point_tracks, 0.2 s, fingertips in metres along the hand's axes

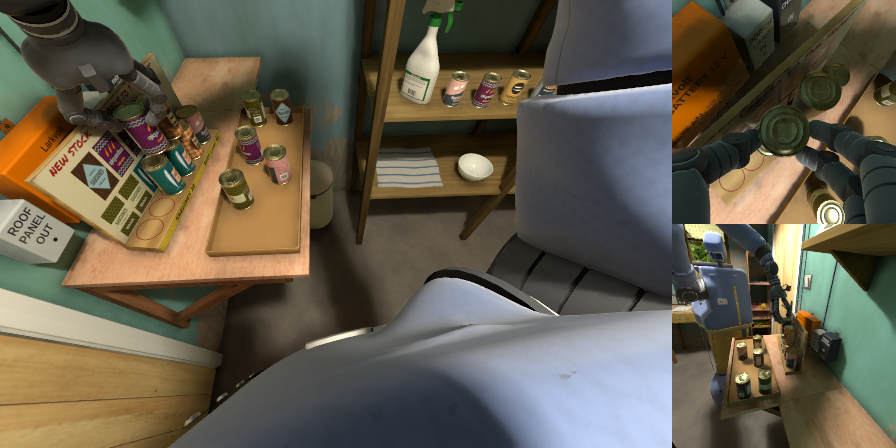R -376 -199 471, -24 20 95, 80 -52 31, 40, tips 0 -34 176, 15 34 178, -15 24 177. Base. Camera 500, 0 -54 -84
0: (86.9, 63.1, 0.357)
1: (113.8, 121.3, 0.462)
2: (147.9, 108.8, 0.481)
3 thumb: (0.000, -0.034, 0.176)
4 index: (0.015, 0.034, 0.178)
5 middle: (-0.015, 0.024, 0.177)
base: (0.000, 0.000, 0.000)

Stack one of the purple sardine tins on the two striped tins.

0: (92.9, 69.2, 0.368)
1: (121.6, 123.4, 0.475)
2: (146.6, 113.9, 0.489)
3 thumb: (0.000, -0.015, 0.170)
4 index: (0.015, 0.018, 0.174)
5 middle: (-0.015, 0.011, 0.173)
